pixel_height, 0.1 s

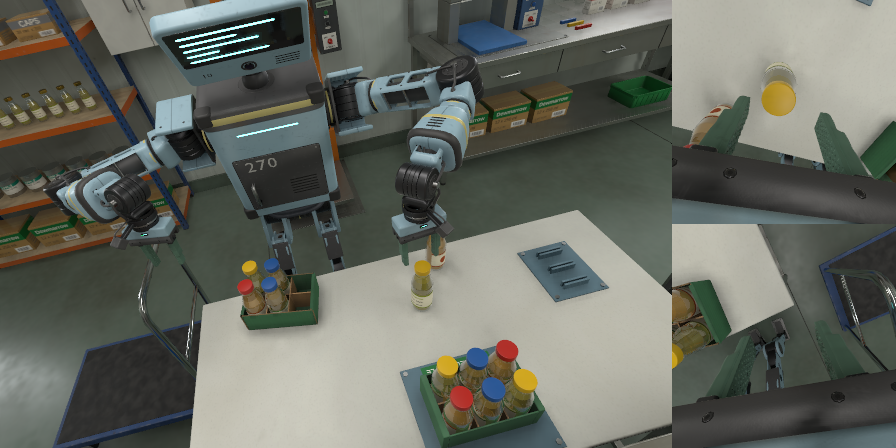R -539 640 618, 1 100 -10, -100 1 3, 60. L 103 670 577, 3 100 -10, -96 0 -28, 66. Base. Camera 878, -10 68 73, 99 15 0

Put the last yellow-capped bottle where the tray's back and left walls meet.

R167259238 L420255202500500500497 B500500500
